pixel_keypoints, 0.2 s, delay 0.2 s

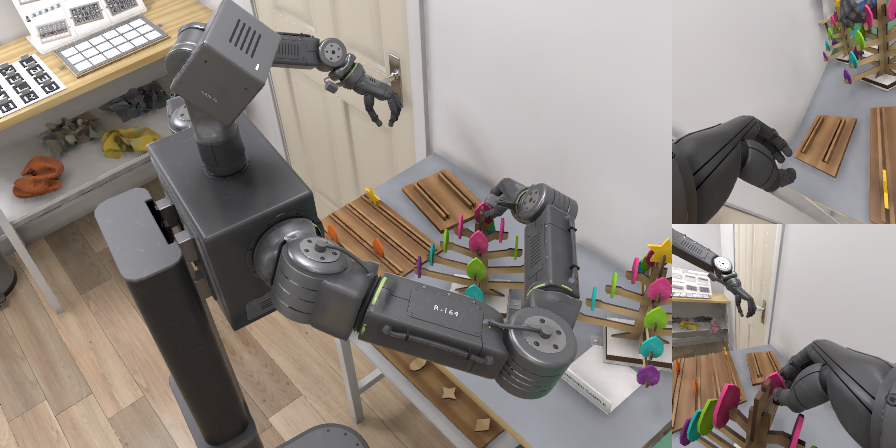R 288 -25 1313, -38 46 81, 24 -80 56, 0, tips 11 33 103, 17 46 105, 3 45 104, -10 61 102, -23 63 92. L 113 -238 1627, 21 82 53, -97 10 24, 14, tips 10 -28 104, 17 -55 106, 3 -54 106, -11 -61 102, -23 -63 92. Base. Camera 1139, -13 -72 -69

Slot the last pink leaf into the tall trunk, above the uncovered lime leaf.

R688432500650488498651470501t499490501i499506500m500507499l500500500 Lt500501500m500499500r500500500l500500500 B500500500
